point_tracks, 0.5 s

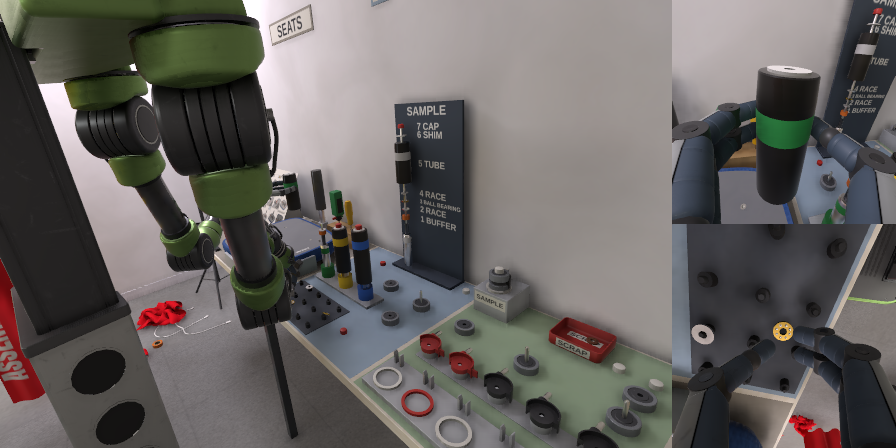R -152 215 1150, 12 93 34, -55 35 -76, 17, tips 0 -17 145, 12 17 146, -12 17 146. L -164 -133 1304, 92 -23 31, 36 28 -89, 41, tips 0 29 145, 12 -29 146, -12 -29 146. Base. Camera 624, -12 -93 -34
0: (280.7, 256.7, 1.110)
1: (291.0, 287.9, 1.164)
2: (283.5, 293.6, 1.136)
3: (0.000, -0.017, 0.145)
4: (0.012, 0.017, 0.146)
5: (-0.012, 0.017, 0.146)
10: (256.5, 192.9, 1.267)
11: (291.7, 187.7, 1.277)
12: (287.4, 184.5, 1.331)
13: (0.000, 0.029, 0.145)
14: (0.012, -0.029, 0.146)
15: (-0.012, -0.029, 0.146)
base: (0.000, 0.000, 0.000)

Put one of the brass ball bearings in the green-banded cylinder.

0: (282.3, 264.0, 1.117)
1: (292.6, 294.7, 1.171)
2: (284.8, 300.6, 1.144)
3: (0.000, -0.018, 0.145)
4: (0.012, 0.017, 0.147)
5: (-0.012, 0.016, 0.147)
10: (256.4, 192.7, 1.267)
11: (291.1, 187.2, 1.283)
12: (287.8, 184.7, 1.324)
13: (0.000, -0.007, 0.129)
14: (0.012, 0.005, 0.132)
15: (-0.012, 0.005, 0.131)
